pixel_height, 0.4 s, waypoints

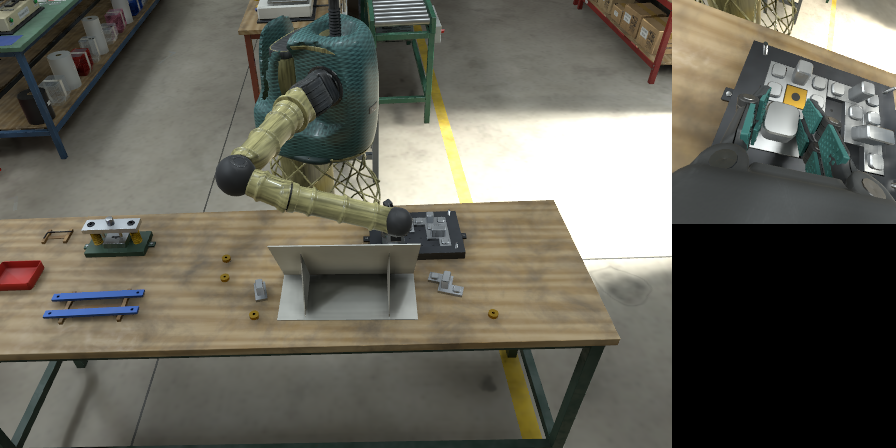R 127 1200 1397, 1 72 70, 100 0 -1, 44. Base. Camera 1276, -3 64 77, 100 5 0

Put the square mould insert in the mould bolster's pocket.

R392231068498500501490 B500500500
